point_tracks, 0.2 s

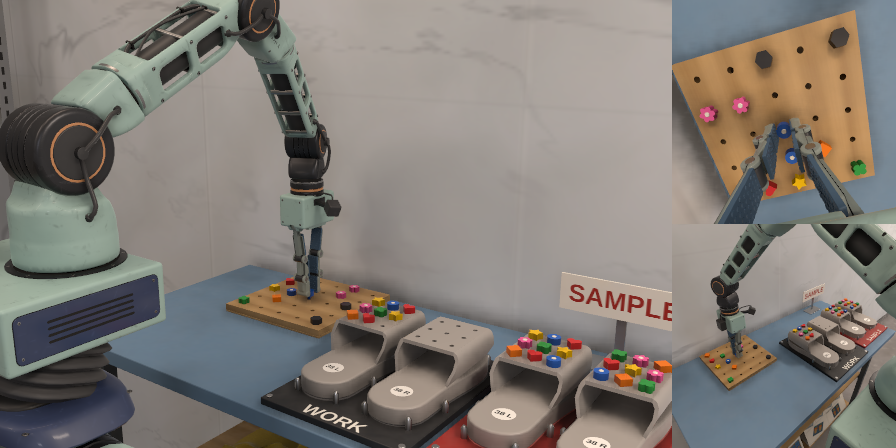R -53 117 1497, 1 97 24, -60 20 -77, 18. Base. Camera 536, -1 -97 -25
0: (306.7, 223.1, 1.468)
1: (313.9, 280.0, 1.512)
2: (301.5, 285.0, 1.482)
base: (0.000, 0.000, 0.000)

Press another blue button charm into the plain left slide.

0: (309.5, 213.4, 1.447)
1: (315.2, 272.1, 1.487)
2: (305.8, 275.8, 1.464)
